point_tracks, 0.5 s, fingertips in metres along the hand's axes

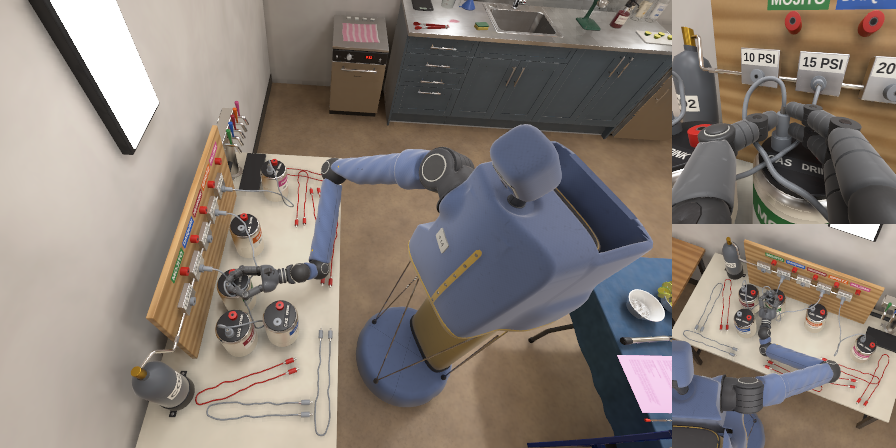R -396 229 1307, -97 13 -20, -22 -83 51, 9, tips 0 -18 176, 15 11 178, -15 16 178. Base. Camera 1460, 6 -57 -82
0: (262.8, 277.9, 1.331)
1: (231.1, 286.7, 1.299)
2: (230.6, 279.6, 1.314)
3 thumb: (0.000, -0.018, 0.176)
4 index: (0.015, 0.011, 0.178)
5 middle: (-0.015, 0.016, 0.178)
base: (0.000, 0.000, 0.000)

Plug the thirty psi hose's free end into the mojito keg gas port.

0: (262.6, 277.4, 1.328)
1: (230.8, 285.2, 1.299)
2: (230.5, 280.4, 1.310)
3 thumb: (0.000, 0.005, 0.165)
4 index: (0.015, -0.007, 0.169)
5 middle: (-0.015, -0.004, 0.170)
